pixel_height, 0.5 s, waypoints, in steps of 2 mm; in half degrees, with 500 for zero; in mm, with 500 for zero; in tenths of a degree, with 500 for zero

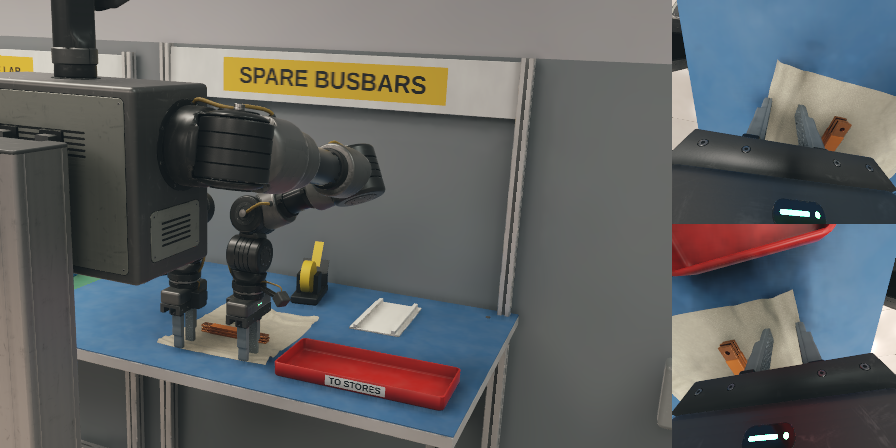R -156 620 1426, 0 100 0, -36 0 -93, 33. L -298 621 1479, 0 100 0, 36 0 93, 33. Base. Camera 1514, 1 23 97, 100 -4 0

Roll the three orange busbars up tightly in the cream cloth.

R248351445500500500491 L184338445500500500491
